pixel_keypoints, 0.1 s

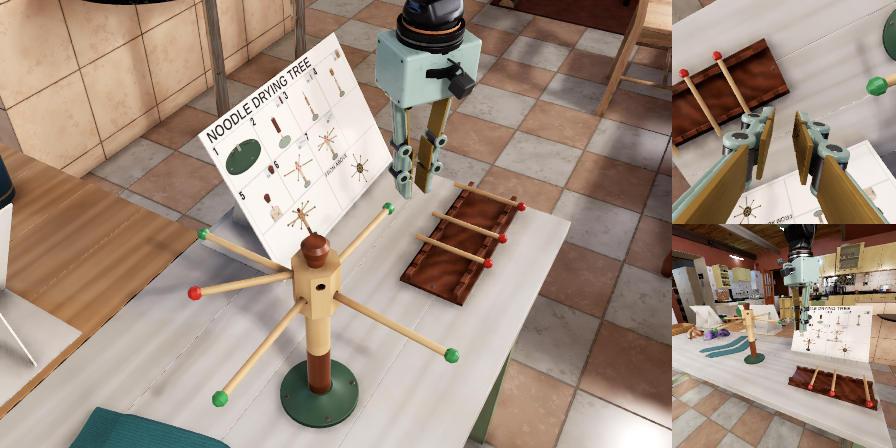R 123 -71 1020, -1 74 67, -90 28 -32, 23. Camera 856, 0 -74 -67

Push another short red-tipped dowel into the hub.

R604366545605448545587464540
